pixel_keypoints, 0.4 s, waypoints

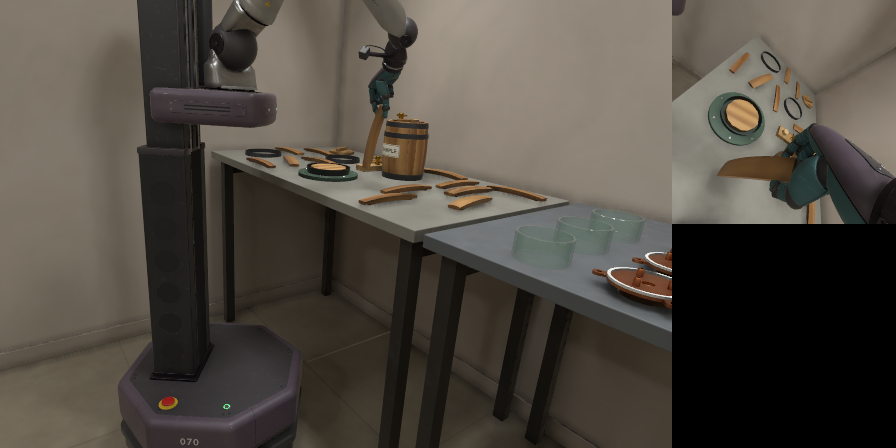R 132 -329 1275, 10 93 36, -41 -29 86, 18, tips 15 23 124, 15 68 125, 6 45 62, -10 43 56, -22 41 51. Base. Camera 1073, 6 -95 -29

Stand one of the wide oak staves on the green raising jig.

R511268500520330521513329506t501521494i504479494m500500500r500500500l501499501
